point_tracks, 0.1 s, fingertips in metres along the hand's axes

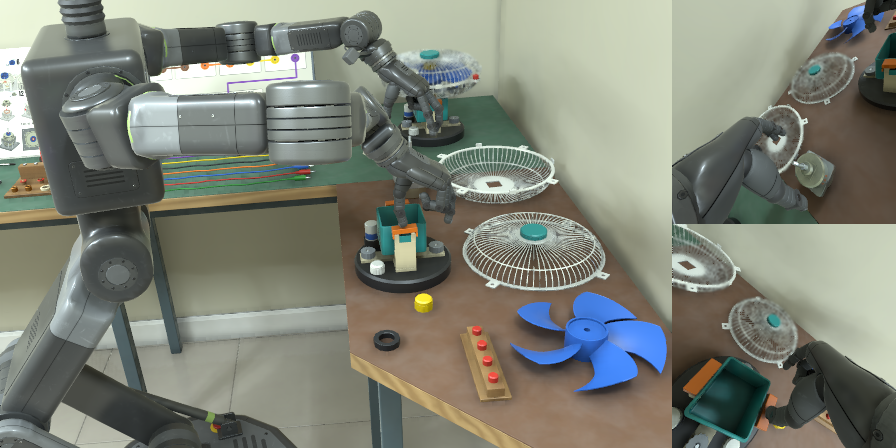R 152 -10 1196, 7 88 46, 100 -8 1, 41, tips 15 8 124, 15 84 126, 6 44 74, -10 40 66, -22 39 59. L 155 -206 1495, 8 88 46, -91 -13 40, 94, tips 15 8 124, 24 -101 126, 6 -102 125, -10 -40 66, -21 -39 60. Camera 688, -7 -88 -47
0: (424.3, 151.0, 1.140)
1: (407.2, 218.5, 1.196)
2: (443.0, 215.5, 1.196)
3 thumb: (0.015, 0.008, 0.124)
4 index: (0.015, 0.084, 0.126)
5 middle: (0.006, 0.044, 0.074)
6 ring: (-0.010, 0.040, 0.066)
7 little: (-0.022, 0.039, 0.059)
10: (406.7, 69.5, 1.439)
11: (383.3, 123.3, 1.517)
12: (434.4, 127.4, 1.472)
13 thumb: (0.015, 0.008, 0.124)
14 index: (0.024, -0.101, 0.126)
15 middle: (0.006, -0.102, 0.125)
16 ring: (-0.010, -0.040, 0.066)
17 little: (-0.021, -0.039, 0.060)

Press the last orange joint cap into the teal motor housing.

0: (424.5, 156.6, 1.145)
1: (407.9, 223.5, 1.200)
2: (443.0, 220.5, 1.201)
3 thumb: (0.014, 0.009, 0.124)
7 little: (-0.021, 0.038, 0.059)
10: (406.3, 69.3, 1.438)
11: (382.9, 123.1, 1.517)
12: (433.9, 127.2, 1.471)
14 index: (0.024, -0.102, 0.125)
